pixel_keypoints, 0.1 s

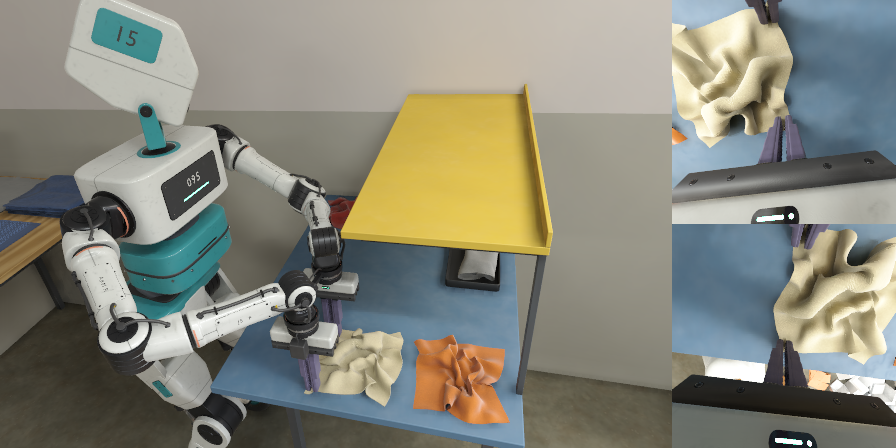R -50 345 1035, 9 85 52, 96 7 -28, 4. L -3 258 1170, 9 85 52, -96 -7 27, 7. Base. Camera 841, -9 -85 -52

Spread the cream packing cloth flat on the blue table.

R469678502472737501480739503 L493602504495658503502659504 B500500500
